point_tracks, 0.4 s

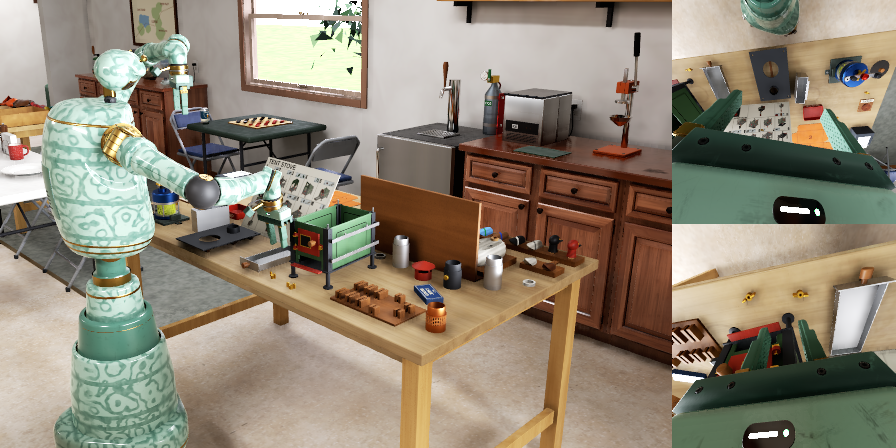R -182 57 2210, 11 91 40, -73 -20 65, 40. L -548 -408 2466, 0 95 31, -42 -28 86, 110. Base. Camera 872, 0 -95 -31
0: (272.0, 206.2, 2.161)
1: (284.0, 243.0, 2.190)
2: (271.2, 239.0, 2.229)
10: (177.7, 73.1, 2.429)
11: (176.0, 105.2, 2.522)
12: (184.2, 110.2, 2.410)
base: (0.000, 0.000, 0.000)

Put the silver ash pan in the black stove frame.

0: (265.9, 209.2, 2.174)
1: (278.7, 245.3, 2.206)
2: (266.1, 241.1, 2.245)
10: (177.7, 73.1, 2.429)
11: (176.0, 105.2, 2.522)
12: (184.3, 110.2, 2.410)
